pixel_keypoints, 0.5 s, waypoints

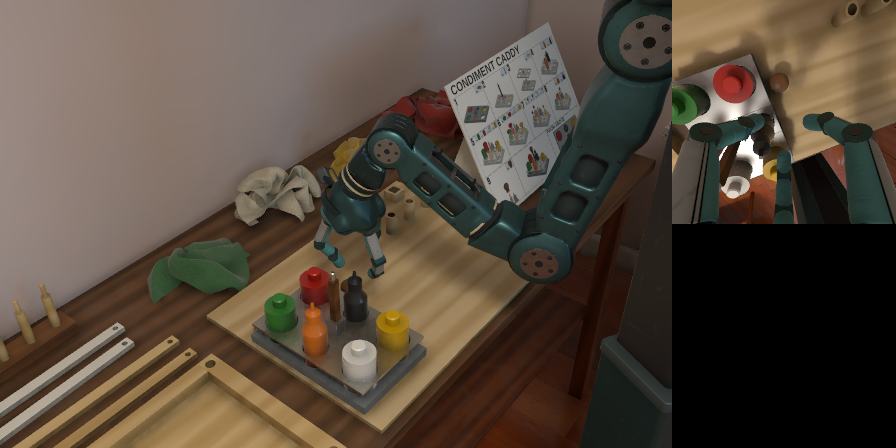R 42 56 1188, 14 72 68, 99 -10 -9, 53, tips 0 -35 152, 30 17 152, -30 17 152. Base. Camera 887, -5 -81 -59

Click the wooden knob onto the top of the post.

R514481588492566568536573564t500499500i501500500m499501500 B500500500
